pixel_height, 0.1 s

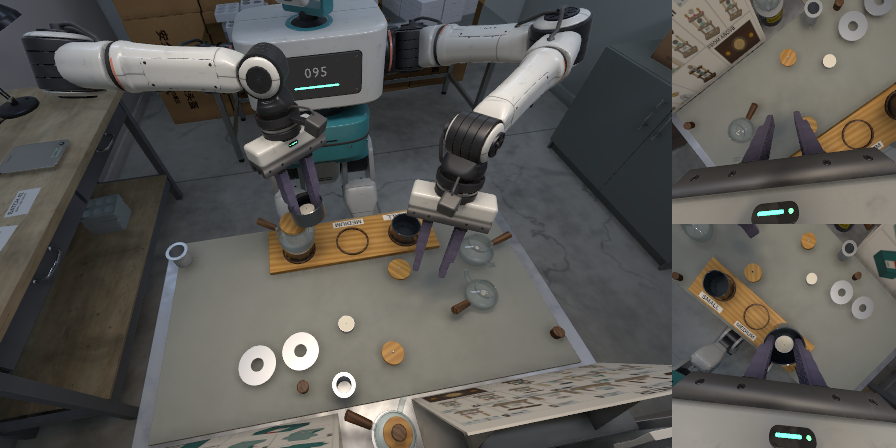R -80 464 399, 12 98 -14, -74 -1 -67, 38. L 157 525 296, -9 97 -24, -95 0 33, 37. Base. Camera 648, -4 79 61, 100 4 0

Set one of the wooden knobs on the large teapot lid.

R326205174504492503502 L456276112494489501500 B500500500
